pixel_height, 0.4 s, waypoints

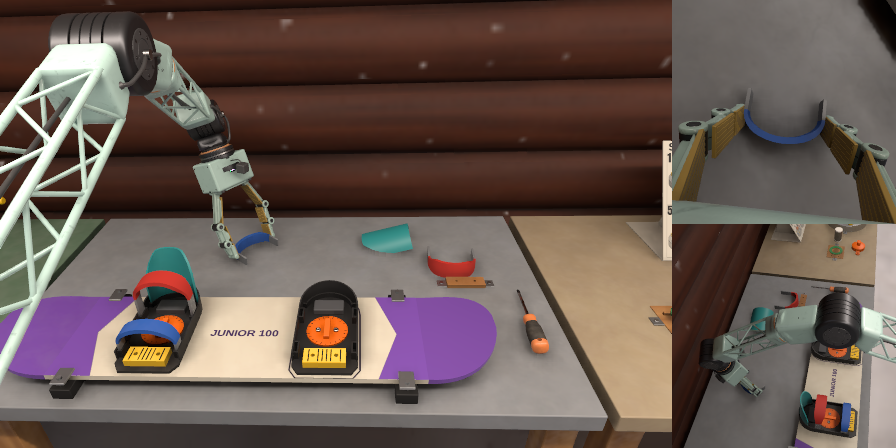R -254 687 1080, 27 94 -22, -64 0 -77, 116. Camera 717, -2 51 86, 100 3 0

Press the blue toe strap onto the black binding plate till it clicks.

R248225078500500500490
